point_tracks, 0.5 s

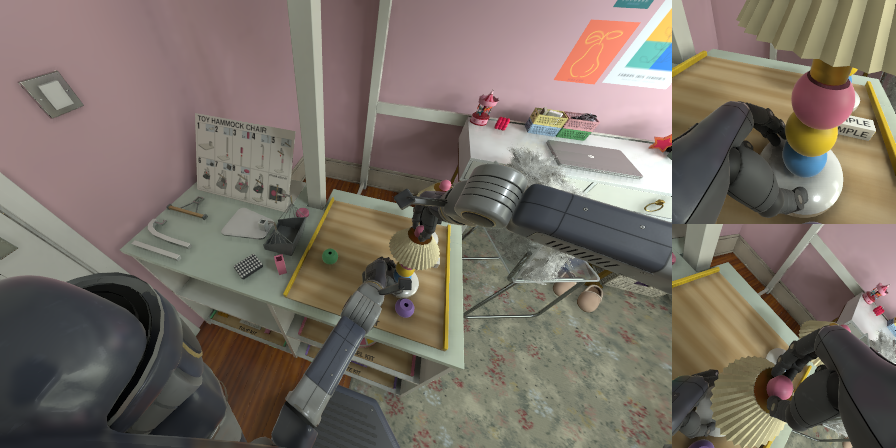R 196 14 550, -1 66 75, 7 -75 66, 21, tips 15 28 124, 24 62 126, 6 65 125, -10 40 66, -21 39 60. L 174 159 706, 65 34 68, 20 79 -58, 58, tips 15 -10 124, 23 -83 126, 6 -83 125, -10 -40 66, -21 -39 59. Base. Camera 679, 1 -66 -75
0: (437.3, 189.1, 0.459)
1: (421.4, 235.9, 0.536)
2: (418.6, 222.2, 0.563)
3: (0.015, 0.028, 0.124)
4: (0.024, 0.062, 0.126)
5: (0.006, 0.065, 0.125)
6: (-0.010, 0.040, 0.066)
7: (-0.021, 0.039, 0.060)
10: (372.1, 268.4, 0.624)
11: (398.7, 289.3, 0.684)
12: (389.6, 265.0, 0.729)
13: (0.015, -0.010, 0.124)
14: (0.023, -0.083, 0.126)
15: (0.006, -0.083, 0.125)
16: (-0.010, -0.040, 0.066)
17: (-0.021, -0.039, 0.059)
base: (0.000, 0.000, 0.000)

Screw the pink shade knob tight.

0: (437.2, 189.4, 0.460)
1: (417.8, 232.1, 0.545)
2: (421.9, 225.9, 0.557)
3: (0.019, 0.061, 0.110)
4: (0.021, 0.047, 0.119)
5: (0.005, 0.045, 0.116)
6: (-0.010, 0.040, 0.061)
7: (-0.020, 0.040, 0.055)
10: (371.7, 269.9, 0.630)
11: (397.9, 291.9, 0.688)
12: (388.4, 266.0, 0.737)
13: (0.004, -0.005, 0.123)
14: (0.024, -0.083, 0.126)
15: (0.006, -0.083, 0.126)
